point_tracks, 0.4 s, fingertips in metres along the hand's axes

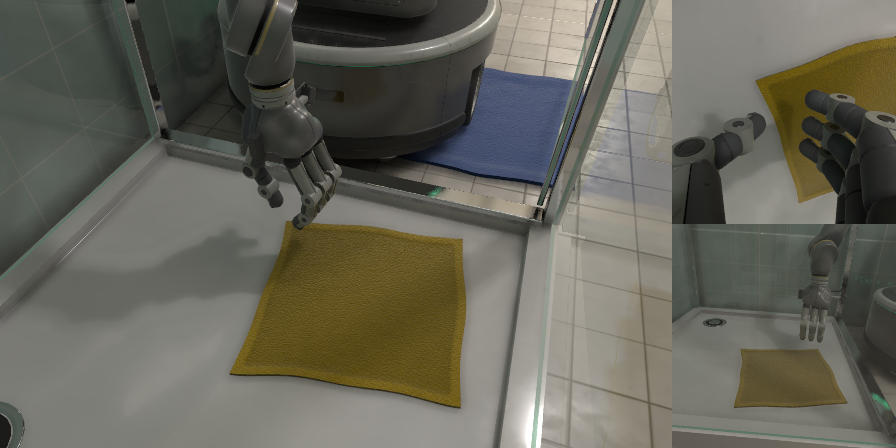R -70 -37 831, 8 76 65, 88 25 -40, 38, tips 0 -32 175, 30 30 178, 0 30 178, -30 30 178. Camera 668, -1 -73 -68
0: (279.3, 133.5, 0.753)
1: (275.3, 195.1, 0.843)
2: (306.7, 203.8, 0.819)
3 thumb: (0.000, -0.032, 0.175)
4 index: (0.030, 0.030, 0.178)
5 middle: (0.000, 0.030, 0.178)
6 ring: (-0.030, 0.030, 0.178)

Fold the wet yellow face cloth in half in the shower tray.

0: (288.7, 145.0, 0.786)
1: (283.4, 203.3, 0.876)
2: (315.0, 211.2, 0.853)
3 thumb: (0.000, -0.033, 0.176)
